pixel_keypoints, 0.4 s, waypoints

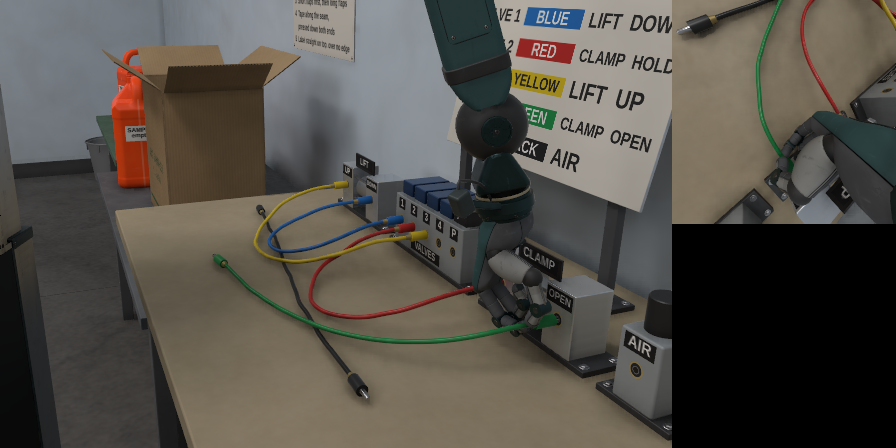R 224 121 785, 49 83 -27, -27 44 85, 0, tips 18 38 105, 19 54 107, 7 44 68. Base. Camera 406, 1 -95 -32

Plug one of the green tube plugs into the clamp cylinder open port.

R649522502712650502703658502t502519488i504481487m500500496 B500500500
